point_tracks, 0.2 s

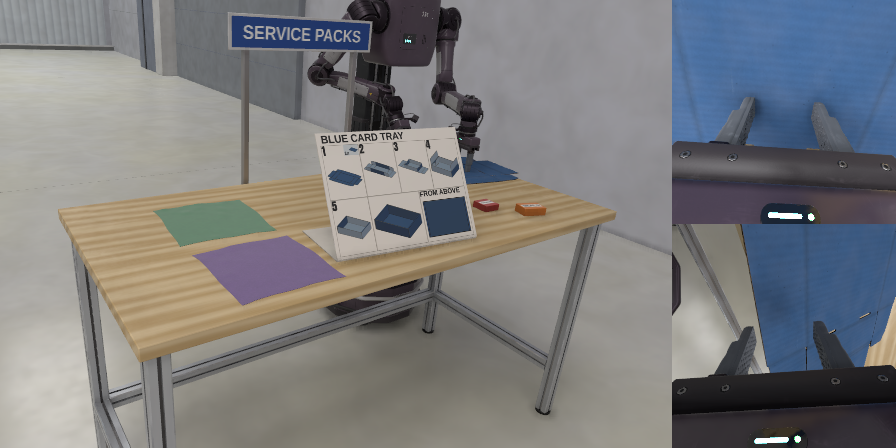R 265 -275 2089, 18 97 -17, 38 -23 -89, 60. L 482 -221 2036, -6 92 37, -42 -37 83, 60. Base. Camera 533, 7 -93 -37
0: (396.2, 124.4, 2.110)
1: (397.5, 156.5, 2.124)
2: (407.6, 149.3, 2.053)
10: (465.8, 134.4, 1.991)
11: (454.6, 162.5, 2.069)
12: (467.4, 168.2, 2.003)
base: (0.000, 0.000, 0.000)

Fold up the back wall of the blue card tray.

0: (396.2, 126.8, 2.111)
1: (397.5, 158.8, 2.126)
2: (407.6, 151.7, 2.054)
10: (465.4, 135.5, 1.993)
11: (454.2, 163.5, 2.071)
12: (467.0, 169.3, 2.005)
